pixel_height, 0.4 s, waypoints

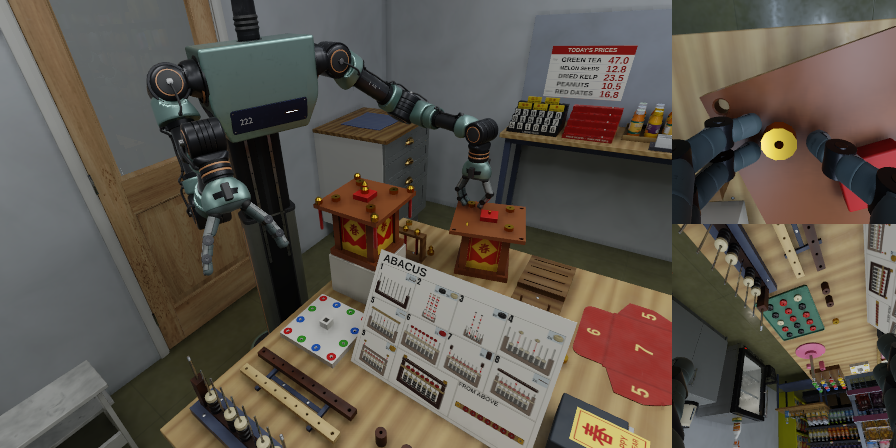R -205 398 576, 28 83 -49, 87 0 50, 126, tips 0 -75 146, 12 74 147, -12 74 147. L 400 598 1071, 0 100 0, 70 0 -71, 32, tips 0 25 145, 12 -24 146, -12 -24 147. Base. Camera 795, -4 52 86, 100 8 0

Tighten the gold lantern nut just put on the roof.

R245252398i500500500m500500500 L472201198500500500501t500500500i500500500m500500500 B500500500
